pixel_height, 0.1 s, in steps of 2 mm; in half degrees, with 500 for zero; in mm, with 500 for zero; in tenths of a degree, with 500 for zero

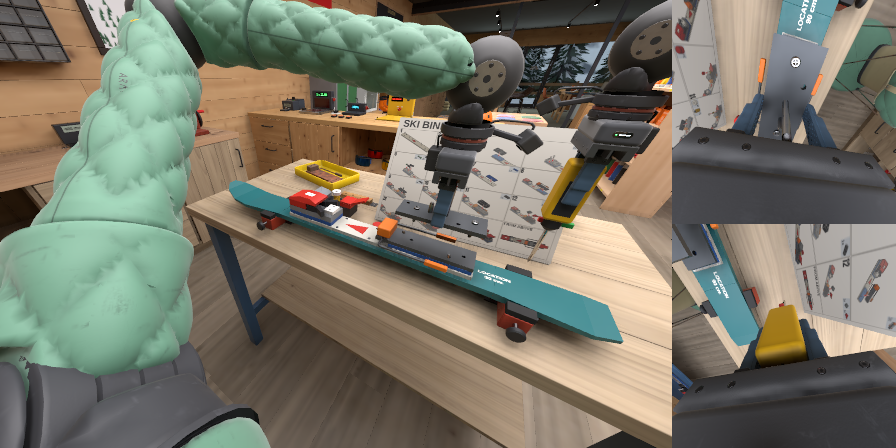R 415 174 364, 0 100 0, 54 0 84, 42. L 195 211 359, 0 100 1, -52 1 -85, 55. Base. Camera 1223, 0 55 84, 100 0 0

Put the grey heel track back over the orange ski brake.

R569191525500500500490 L438226492499503500490 B500500500
